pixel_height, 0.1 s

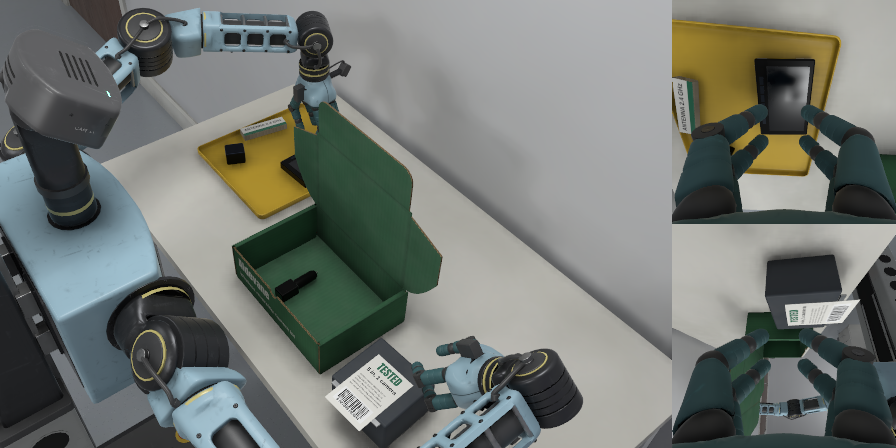R 149 856 545, -41 72 56, -80 0 -60, 29, tips 19 -23 131, 19 23 131, -19 23 131, -19 -23 131. L -37 915 1170, 0 100 -1, 65 -1 -76, 32, tips 19 24 131, 19 -24 131, -19 -25 131, -19 25 131. Base. Camera 1020, 1 72 70, 100 -1 0

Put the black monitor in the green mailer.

R436370164t500500500i500500500m500500500r500500500 L315132093500500500529t500518500i500481500m500482500r500518500 B500500500
